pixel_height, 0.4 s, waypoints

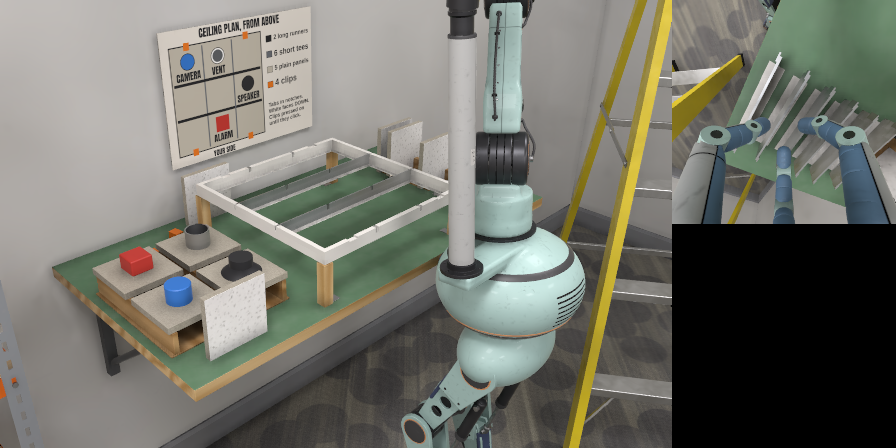R 451 831 1814, -1 100 0, -69 -1 72, 36, tips 0 -26 147, 23 13 146, -22 13 147. Base. Camera 891, 0 47 88, 100 0 0

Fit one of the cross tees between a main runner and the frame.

R493186052499498499490t500505500i497498500m505497500 B500500500
